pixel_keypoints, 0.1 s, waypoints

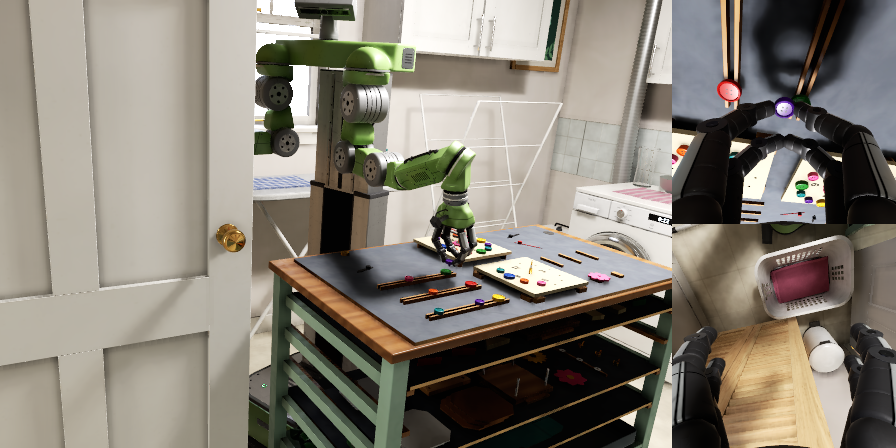R -599 -111 1786, -6 96 27, 34 28 -90, 126, tips 18 -74 147, 18 74 147, -18 74 147, -18 -74 147. L 298 83 1423, 7 92 39, -68 -25 69, 15, tips 18 16 146, 18 -16 146, -18 -5 142, -18 7 142. Base. Camera 522, 6 -96 -27

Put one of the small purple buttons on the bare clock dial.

R310390500310439500312454500t500500500i500500500m500500500r500500500 L647479524643542520649545527t500488495i500517492m500508496r500492496 B501499500
